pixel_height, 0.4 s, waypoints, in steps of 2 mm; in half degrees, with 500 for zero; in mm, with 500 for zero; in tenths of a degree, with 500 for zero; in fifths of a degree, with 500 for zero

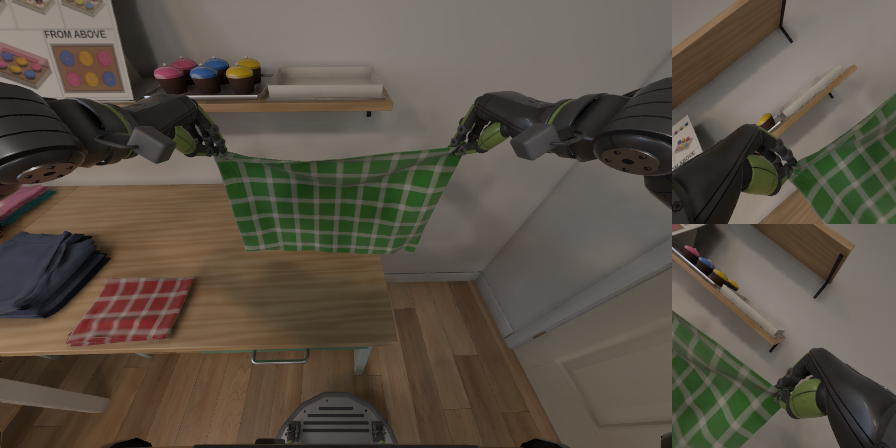R 221 193 380, -15 84 52, -24 -54 81, 0, tips 17 42 124, 22 50 126, 8 48 125, -12 47 122, -27 49 109. L -217 193 369, 10 85 52, -17 53 -83, 0, tips 16 -47 122, 27 -54 126, 4 -52 125, -12 -47 122, -27 -49 109. Base. Head 0 46. Camera 1430, 0 72 70, 100 0 0

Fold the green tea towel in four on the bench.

R459146619500500500500t503533482i496479490m498490495r500501500l500500500 L211149618500501501500t503475486i492518492m501507496r500500500l500499500 B500500500 E503500
